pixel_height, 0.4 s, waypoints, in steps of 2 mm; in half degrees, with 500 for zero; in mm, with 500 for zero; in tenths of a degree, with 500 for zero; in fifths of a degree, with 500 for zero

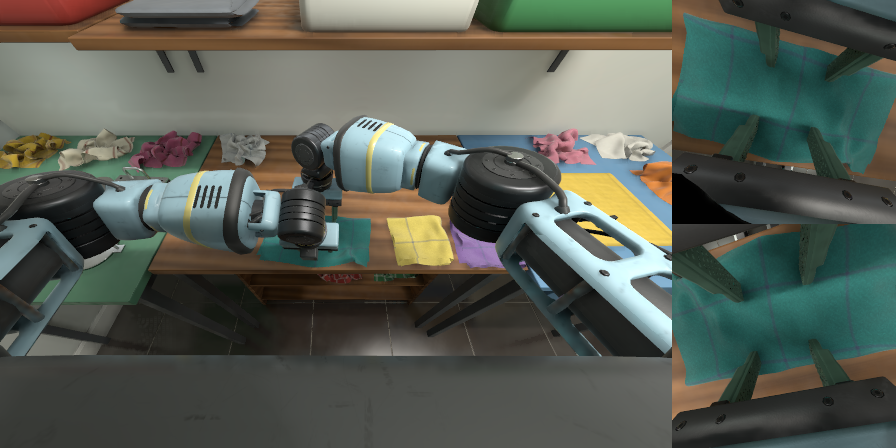R -42 474 352, -1 99 -12, -100 0 5, 62. L -50 471 269, 1 96 30, 100 1 -4, 63. Base. Head 0 54. Camera 1272, 0 81 58, 100 0 0

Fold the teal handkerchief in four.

R319221396 L314247397500502501500 B501500500 E500500
